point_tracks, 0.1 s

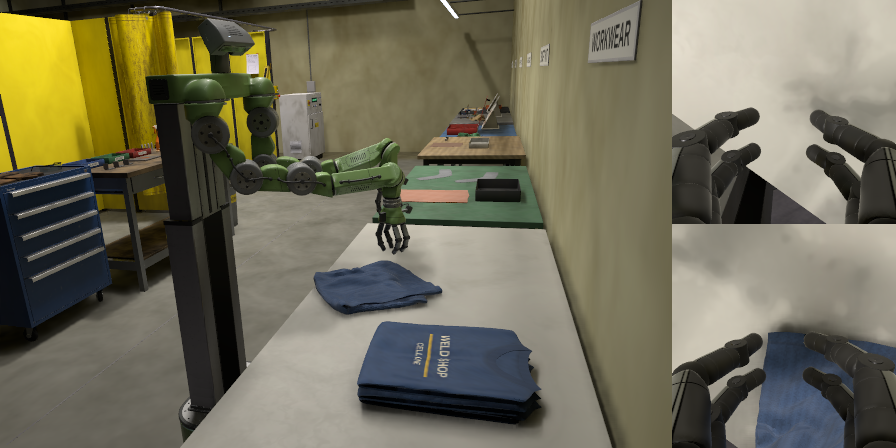R 197 82 1760, 5 96 28, 60 19 -77, 36, tips 18 -26 147, 18 26 147, -18 25 147, -18 -26 147. L 210 -39 2000, 5 96 28, 44 23 -87, 44, tips 18 30 146, 18 -30 147, -18 -30 147, -18 30 146. Base. Camera 1448, -5 -96 -28
0: (391.0, 213.3, 1.727)
1: (386.2, 244.8, 1.782)
2: (397.3, 248.4, 1.738)
3: (0.018, -0.026, 0.147)
4: (0.018, 0.026, 0.147)
5: (-0.018, 0.025, 0.147)
6: (-0.018, -0.026, 0.147)
10: (387.4, 183.4, 1.967)
11: (392.4, 214.9, 1.972)
12: (383.7, 211.5, 2.028)
13: (0.018, 0.030, 0.146)
14: (0.018, -0.030, 0.147)
15: (-0.018, -0.030, 0.147)
16: (-0.018, 0.030, 0.146)
base: (0.000, 0.000, 0.000)

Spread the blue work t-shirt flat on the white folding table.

0: (391.4, 213.5, 1.727)
1: (386.5, 245.0, 1.782)
2: (397.7, 248.7, 1.738)
5: (-0.018, 0.026, 0.147)
10: (387.5, 183.4, 1.967)
11: (392.4, 214.9, 1.972)
12: (383.8, 211.4, 2.028)
16: (-0.018, 0.030, 0.147)
